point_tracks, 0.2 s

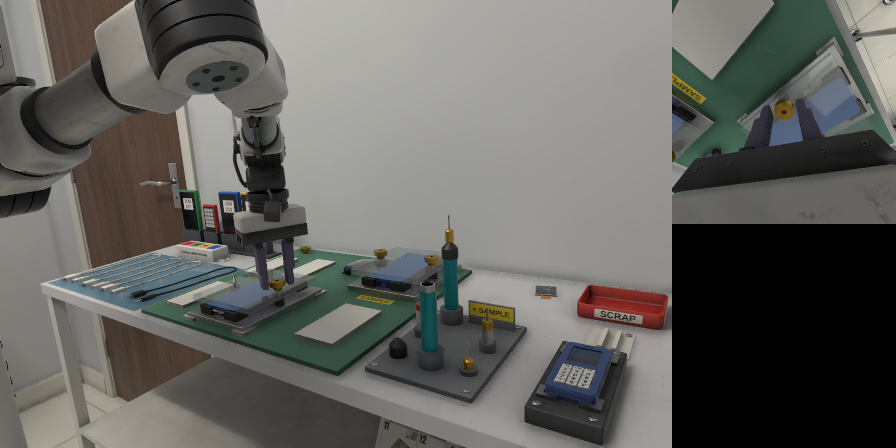R -100 94 810, 8 97 22, -90 16 -40, 33. Base. Camera 1169, -8 -97 -21
0: (268.3, 209.0, 0.783)
1: (290.7, 274.9, 0.820)
2: (260.8, 281.5, 0.799)
base: (0.000, 0.000, 0.000)

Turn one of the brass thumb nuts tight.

0: (268.4, 209.0, 0.783)
1: (289.3, 274.3, 0.825)
2: (261.9, 282.3, 0.794)
